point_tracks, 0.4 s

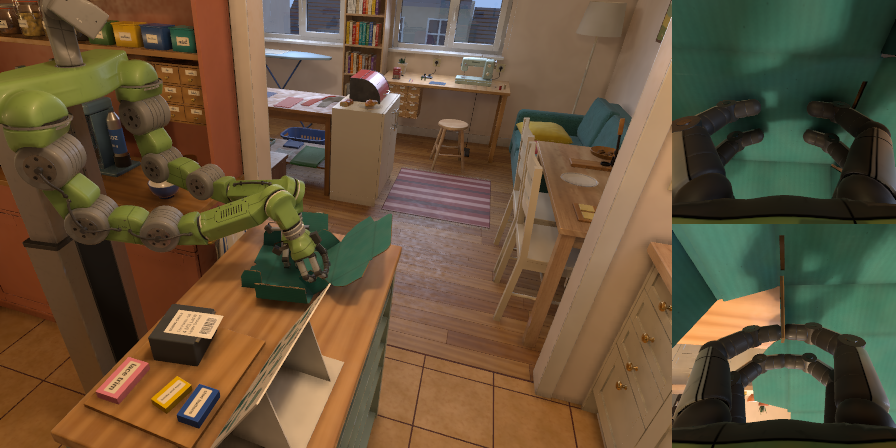R -39 146 1198, 45 80 40, 13 -50 86, 0, tips 18 -8 130, 18 6 130, -18 5 129, -18 -5 129. L -127 123 1370, 3 87 48, 12 -48 87, 45, tips 18 30 130, 18 -31 130, -18 -30 131, -18 30 131. Base. Camera 808, 3 -86 -51
0: (300.7, 241.5, 1.150)
1: (320.7, 276.9, 1.190)
2: (321.8, 272.6, 1.207)
3: (0.018, -0.008, 0.130)
4: (0.018, 0.006, 0.130)
5: (-0.018, 0.005, 0.129)
6: (-0.018, -0.005, 0.129)
10: (292.7, 228.8, 1.312)
11: (297.7, 255.6, 1.398)
12: (293.7, 266.9, 1.342)
13: (0.018, 0.030, 0.130)
14: (0.018, -0.031, 0.130)
15: (-0.018, -0.030, 0.131)
16: (-0.018, 0.030, 0.131)
base: (0.000, 0.000, 0.000)

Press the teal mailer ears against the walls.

0: (293.7, 242.5, 1.156)
1: (312.9, 278.0, 1.196)
2: (314.0, 273.7, 1.214)
3: (0.019, 0.009, 0.118)
4: (0.019, -0.019, 0.109)
5: (-0.018, -0.018, 0.111)
6: (-0.018, 0.019, 0.110)
10: (292.1, 234.2, 1.323)
11: (297.2, 260.7, 1.409)
12: (293.1, 272.1, 1.351)
13: (0.018, 0.030, 0.136)
14: (0.018, -0.031, 0.134)
